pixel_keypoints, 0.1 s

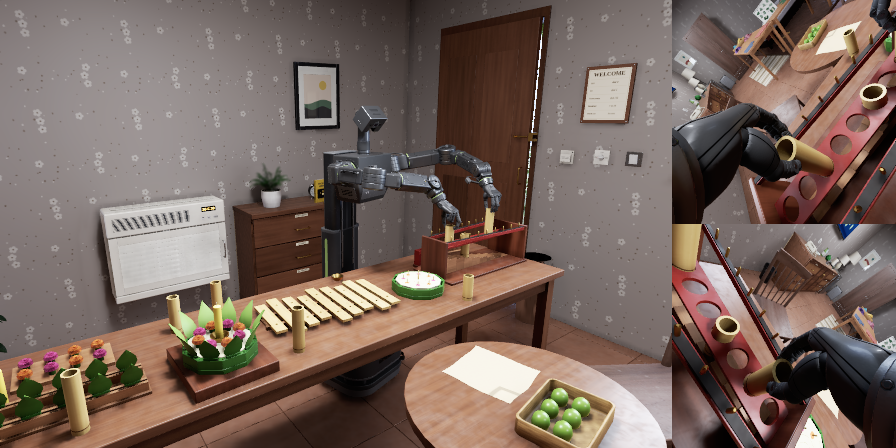R 499 10 1880, 0 97 23, 83 13 -55, 29, tips 14 19 104, 19 60 106, 6 62 105, -8 36 47, -18 35 43. L 721 -68 2011, 4 97 25, -32 -22 92, 29, tips 13 -17 104, 20 -59 105, 6 -60 105, -8 -36 47, -18 -35 43. Base. Camera 1488, -1 -97 -25

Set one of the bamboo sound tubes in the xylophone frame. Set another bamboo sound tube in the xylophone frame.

R614465501609504499616505503t500517496i499492498m500490497r500500500l500500500 L653439500649475496654477503t501481495i499506499m500511497r500500500l500500500 B500500500
